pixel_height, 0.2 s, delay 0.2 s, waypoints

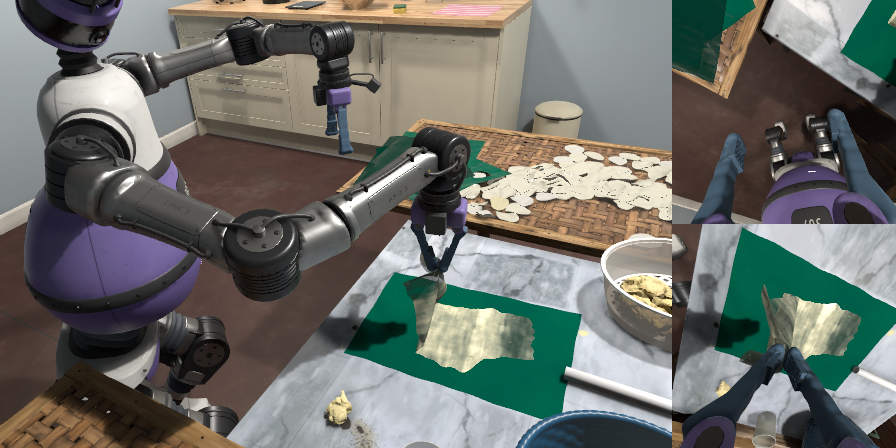R 144 540 731, 2 100 -1, 95 -2 -30, 2. L -23 433 1062, 0 100 0, 26 0 -97, 100. Camera 687, -3 52 85, 100 6 0

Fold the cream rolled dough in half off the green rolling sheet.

R486279127494500481499 L337138253
